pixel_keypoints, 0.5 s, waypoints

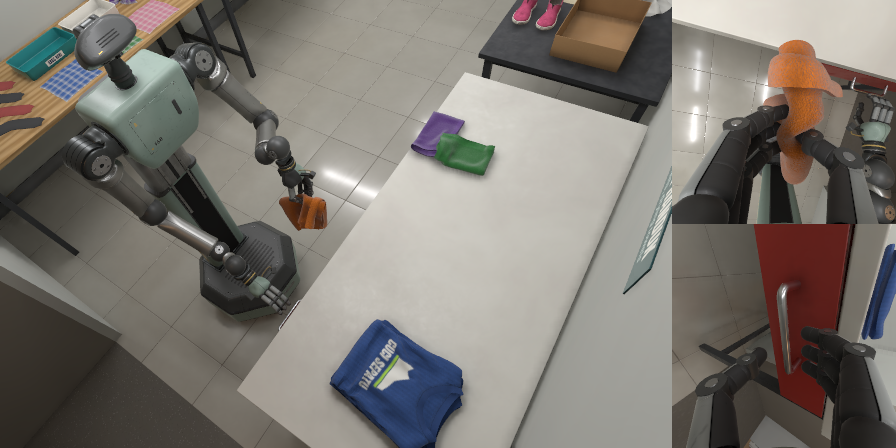R -209 315 1663, 72 68 10, 33 -21 -92, 39, tips 0 -29 145, 23 28 147, 0 28 146, -23 28 147. L -118 -99 1594, 30 65 70, -44 75 -49, 11, tips 0 19 144, 23 -2 145, 0 -10 146, -23 -2 146. Base. Camera 2266, -14 -52 -84

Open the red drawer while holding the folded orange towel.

R428601501451632498453631505t500507499i500495500m500495500r500495500 L455422500466461502468456498t500479491i500511495m500510496r500511494 B500500500
